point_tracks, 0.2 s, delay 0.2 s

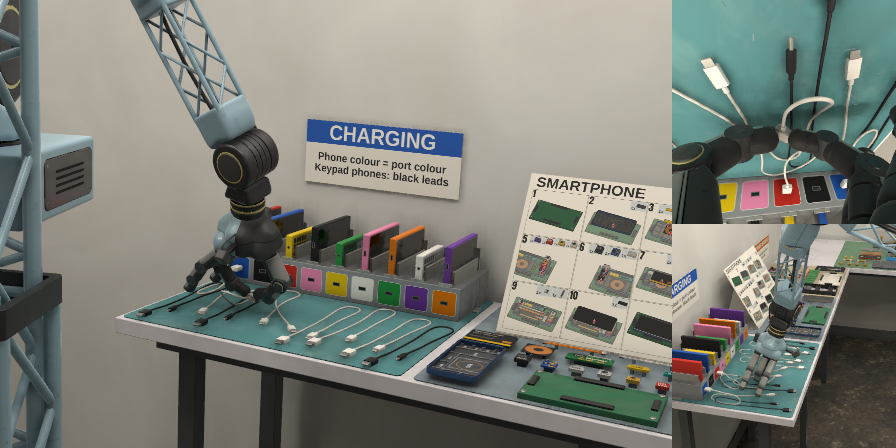R -151 129 1687, -1 85 52, -89 -25 38, 9, tips 0 -18 158, 30 112 166, 0 14 161, -30 97 177. Camera 495, 5 -98 -20
0: (248.4, 238.3, 1.625)
1: (257.6, 297.0, 1.682)
2: (244.0, 292.5, 1.693)
3: (0.000, -0.018, 0.158)
4: (0.030, 0.112, 0.166)
5: (0.000, 0.014, 0.161)
6: (-0.030, 0.097, 0.177)

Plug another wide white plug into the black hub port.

0: (250.2, 248.2, 1.626)
1: (257.4, 305.8, 1.685)
2: (247.9, 302.7, 1.692)
3: (0.000, -0.011, 0.155)
5: (0.000, 0.003, 0.155)
6: (-0.030, 0.102, 0.174)
